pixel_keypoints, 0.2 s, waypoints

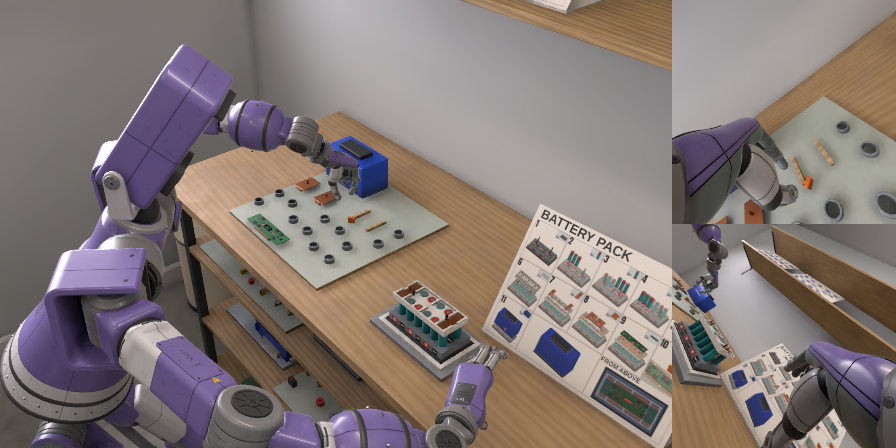R 255 282 1247, 54 24 80, 13 -97 20, 96, tips 15 -12 123, 21 106 124, 4 106 125, -13 107 122. L 23 -79 1861, 4 82 57, -82 35 -45, 13, tips 15 -27 124, 16 -66 125, 6 -43 74, -10 -40 66. Base. Camera 1105, -3 -82 -57

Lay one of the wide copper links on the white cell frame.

R618737500t500500500i500500500m500500500r500500500 L497381525494446523506437525t500500500i499500499m500500500r500500500 B500500500
